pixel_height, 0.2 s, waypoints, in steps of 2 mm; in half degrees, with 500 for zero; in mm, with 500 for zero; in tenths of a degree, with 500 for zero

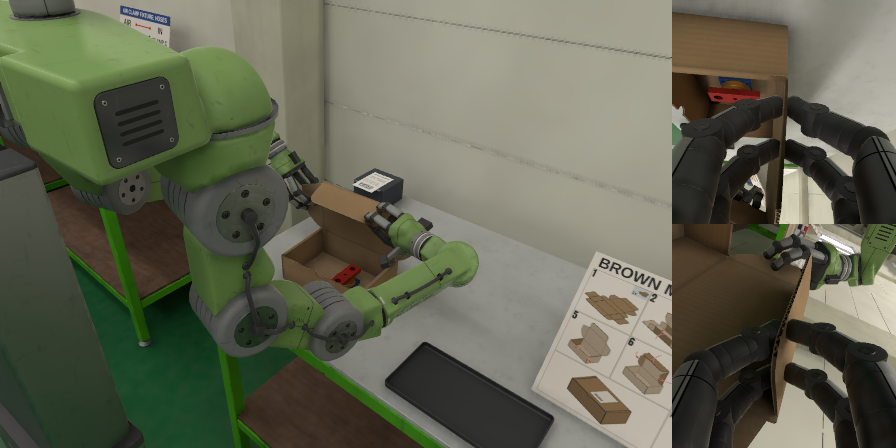R 94 603 960, -55 10 83, -40 -91 -15, 0, tips 19 -5 146, 18 8 146, -18 5 146, -18 -8 146. L -66 665 1135, 55 76 -34, 53 0 85, 0, tips 18 7 146, 18 -6 146, -18 -8 146, -18 5 145. Base. Camera 1614, 0 54 84, 100 0 0

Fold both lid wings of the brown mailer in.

R376220500512507477500t500519489i500470483m500475485r500527484 L309201475t500481489i500527484m500527484r500477487 B500500500
